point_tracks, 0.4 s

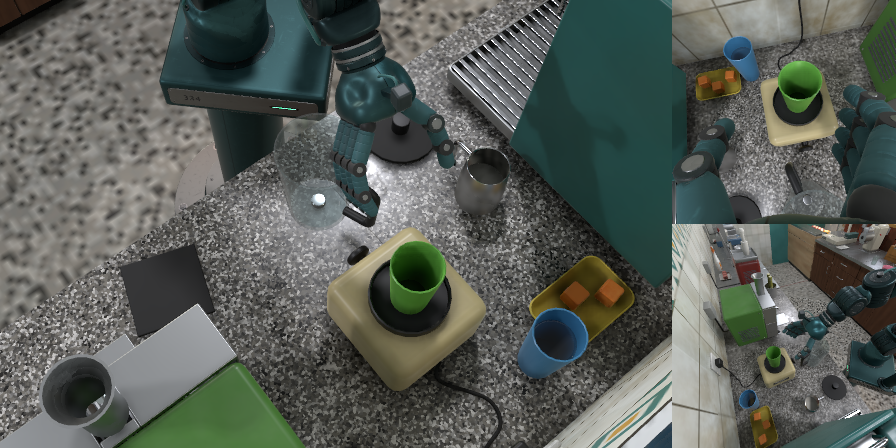R 82 -61 954, 35 86 38, -88 43 -17, 103, tips 0 -60 147, 35 61 148, 12 61 148, -12 61 148, -35 61 148. Camera 1134, 2 -42 -91
0: (369.4, 82.8, 0.908)
1: (444.6, 152.2, 0.964)
2: (357.6, 194.6, 0.943)
3: (0.000, -0.060, 0.147)
4: (0.035, 0.061, 0.148)
5: (0.012, 0.061, 0.148)
6: (-0.012, 0.061, 0.148)
7: (-0.035, 0.061, 0.148)

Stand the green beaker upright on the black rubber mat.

0: (368.3, 92.6, 0.920)
1: (445.7, 161.7, 0.973)
2: (353.2, 205.9, 0.945)
3: (0.000, -0.067, 0.144)
4: (0.035, 0.064, 0.147)
5: (0.012, 0.064, 0.147)
6: (-0.012, 0.064, 0.147)
7: (-0.035, 0.064, 0.147)
